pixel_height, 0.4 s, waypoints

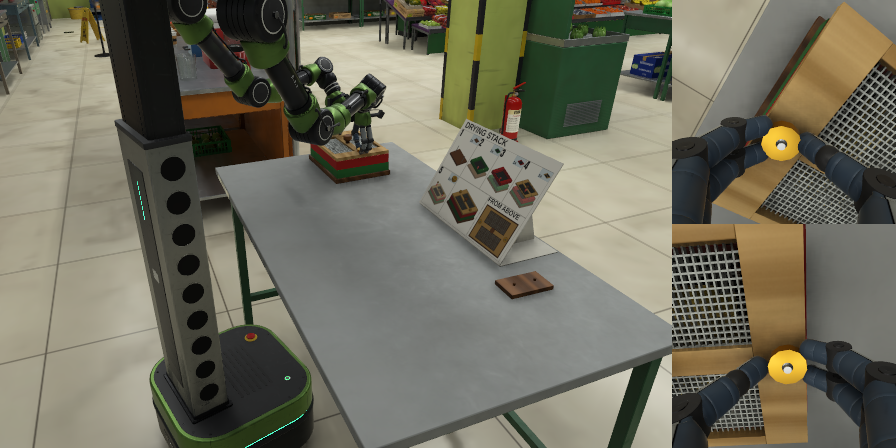R 81 633 1793, 0 100 0, 42 0 -91, 24, tips 0 -21 144, 12 21 146, -12 21 146. L -7 635 2005, 0 100 0, 77 0 -63, 19, tips 0 18 144, 12 -17 145, -12 -18 145. Base. Camera 746, -1 46 89, 100 1 0

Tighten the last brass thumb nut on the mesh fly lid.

R360147113500500500480t500524490i500480493m500479493 L335129111500501500485t500480492i500517493m500519492 B500500500
